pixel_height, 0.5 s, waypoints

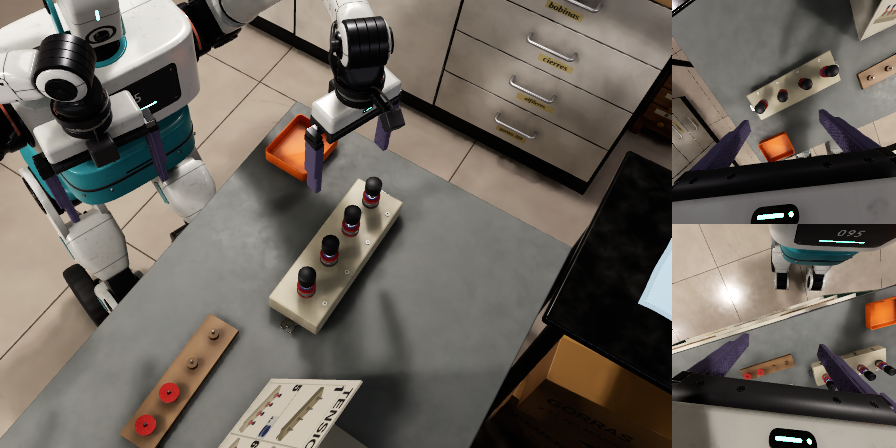R -266 877 565, 3 100 0, 84 -2 54, 128. L 77 904 653, 0 100 0, -78 0 -63, 128. Base. Camera 1135, 5 86 51, 100 -6 0

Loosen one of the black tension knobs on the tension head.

R189185220514589468422 L372170164500504500426 B500500500
